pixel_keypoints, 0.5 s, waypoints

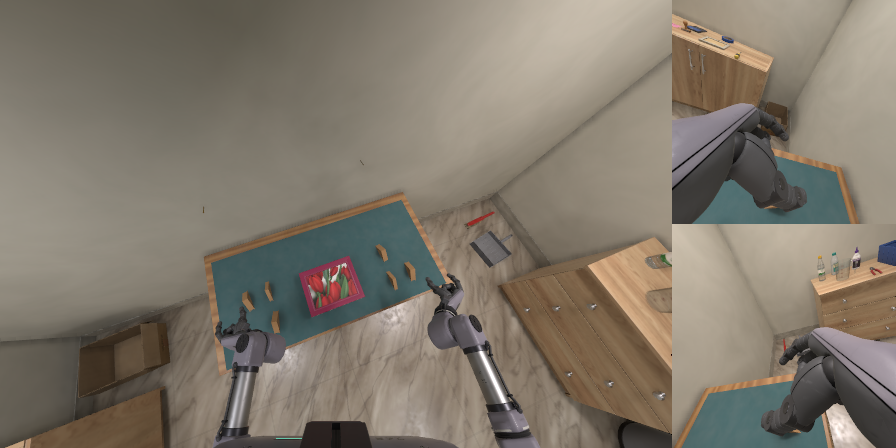R 377 202 817, -18 -47 87, 98 -4 18, 45, tips 15 5 124, 24 87 126, 5 43 75, -11 40 66, -27 38 60. L -359 324 770, -43 -41 80, 77 -63 9, 45, tips 15 -5 124, 24 -87 126, 5 -43 75, -11 -40 66, -27 -38 60. Base. Head 0 67. Camera 1098, 0 -39 -92

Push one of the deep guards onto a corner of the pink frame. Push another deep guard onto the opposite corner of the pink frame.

R606622647581589630596588628t500500500i500500500m500500500r500500500l500500501 L412677654415631636402647636t500500500i500500500m500500500r500500499l500500501 B500500500
